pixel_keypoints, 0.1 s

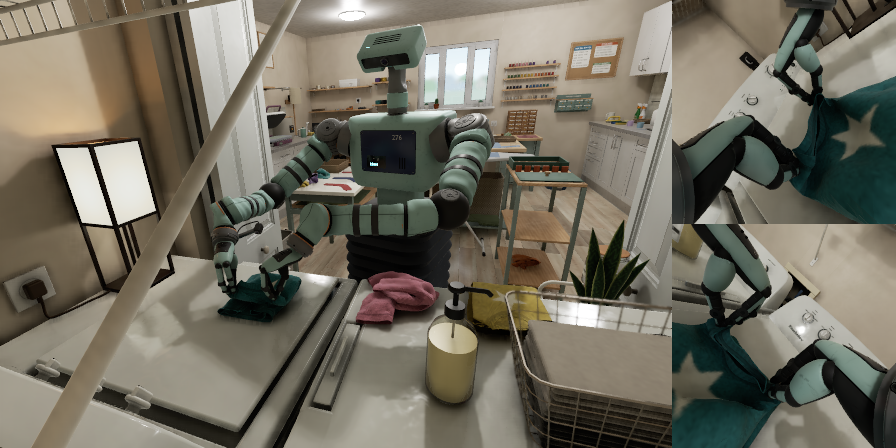R -248 154 774, 15 98 12, -3 12 -99, 0, tips 13 28 105, 18 41 105, 4 40 106. L -147 161 743, -12 97 22, 83 -2 56, 0, tips 12 -27 103, 17 -32 102, 3 -36 104. Base. Camera 470, -6 -93 -35

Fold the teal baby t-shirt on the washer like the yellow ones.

R386525497396596497393600497t502527488i498484492m500490494 L438533496439607497430609497t502483494i499508495m501505497 B500500500
